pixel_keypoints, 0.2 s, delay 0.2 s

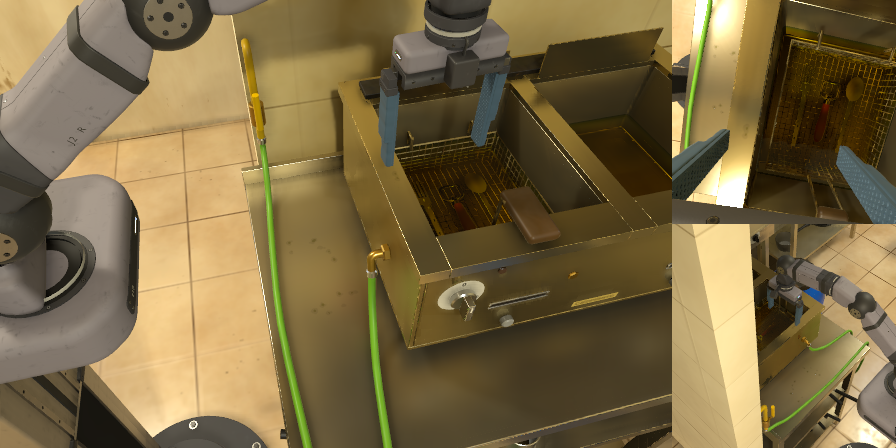R 138 -112 707, 2 65 76, 96 -23 17, 128. Camera 774, -2 -66 -75

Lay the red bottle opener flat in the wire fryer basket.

R607268499546396498642365499
